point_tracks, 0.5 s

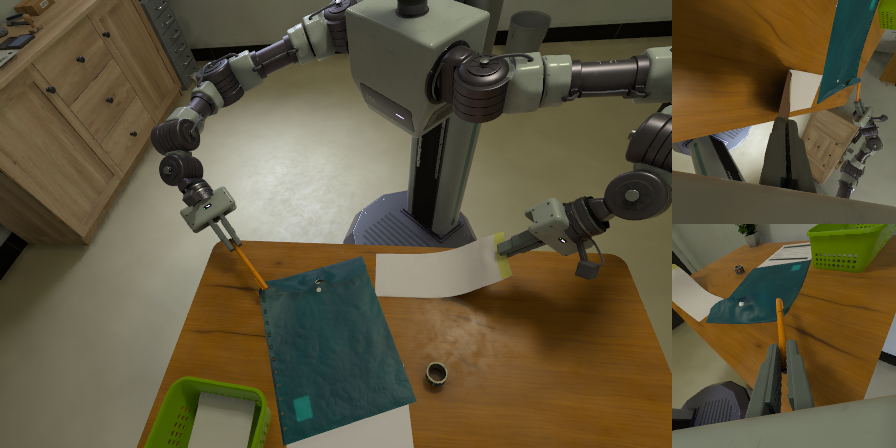R -218 57 799, 60 79 -11, -78 55 -29, 9. L 305 55 677, -59 42 69, -80 -42 -43, 2. Camera 1450, -12 -60 -79
0: (206.7, 206.3, 0.813)
1: (242.4, 245.2, 0.803)
2: (231.2, 252.5, 0.795)
10: (562.1, 225.6, 0.595)
11: (493.3, 249.7, 0.673)
12: (500.2, 254.1, 0.682)

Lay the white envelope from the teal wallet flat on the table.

0: (206.8, 206.3, 0.813)
1: (240.8, 246.2, 0.802)
2: (232.9, 251.4, 0.796)
10: (569.2, 246.6, 0.641)
11: (502.2, 265.3, 0.715)
12: (507.4, 269.2, 0.725)
